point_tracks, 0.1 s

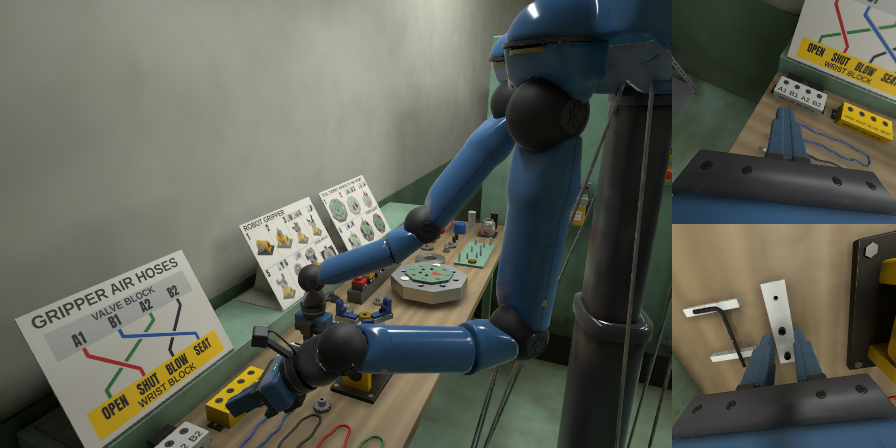R -58 356 1250, 2 96 29, 88 12 -46, 27. L -165 302 753, -79 52 33, 21 -29 94, 0. Base. Camera 1542, -3 -96 -29
0: (312.6, 312.8, 1.215)
1: (306.9, 349.8, 1.261)
2: (321.4, 353.9, 1.240)
10: (290.1, 375.2, 0.713)
11: (238.2, 400.6, 0.762)
12: (233.3, 408.6, 0.743)
base: (0.000, 0.000, 0.000)

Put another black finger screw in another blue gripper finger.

0: (312.6, 316.7, 1.218)
1: (306.9, 353.4, 1.264)
2: (321.4, 357.7, 1.243)
10: (290.2, 375.1, 0.713)
11: (238.3, 400.6, 0.762)
12: (233.3, 408.5, 0.743)
